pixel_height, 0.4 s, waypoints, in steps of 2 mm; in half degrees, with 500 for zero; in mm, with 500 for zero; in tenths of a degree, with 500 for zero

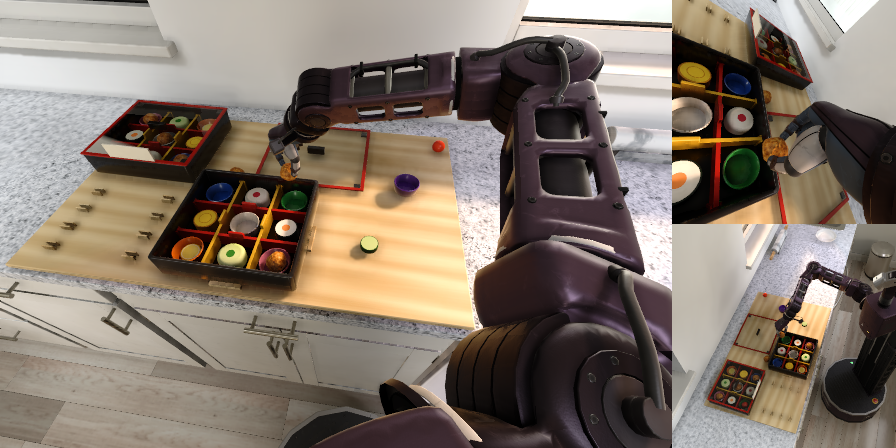R -96 395 457, 0 100 0, -67 0 75, 15, tips 13 20 104, 12 59 105, 6 37 55, -8 35 49, -18 34 45. Base. Camera 1420, 0 79 62, 100 0 0

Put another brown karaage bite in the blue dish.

R234165512500499500485t501507499i501493499m500500500r500500500l500500500 B500500500
